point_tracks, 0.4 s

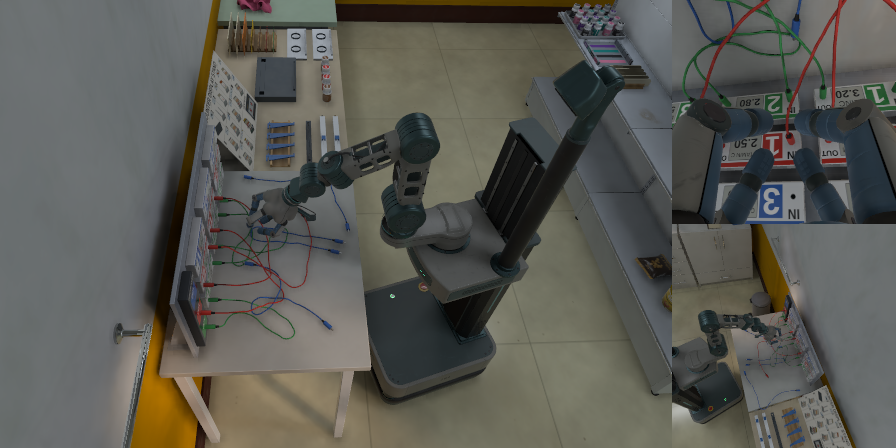R -230 -7 1479, -65 41 64, -61 22 -76, 33, tips 0 -26 158, 26 0 158, 0 26 157, -26 0 157. Base. Camera 2189, 4 -61 -79
0: (280.6, 202.8, 1.403)
1: (263.5, 218.8, 1.500)
2: (250.5, 222.7, 1.459)
3: (0.000, -0.026, 0.158)
4: (0.026, 0.000, 0.158)
5: (0.000, 0.026, 0.157)
6: (-0.026, 0.000, 0.157)
base: (0.000, 0.000, 0.000)

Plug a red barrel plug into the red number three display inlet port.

0: (309.1, 188.9, 1.442)
1: (296.6, 204.2, 1.550)
2: (282.1, 205.6, 1.518)
4: (0.026, 0.000, 0.157)
5: (0.000, 0.026, 0.158)
6: (-0.025, 0.000, 0.157)
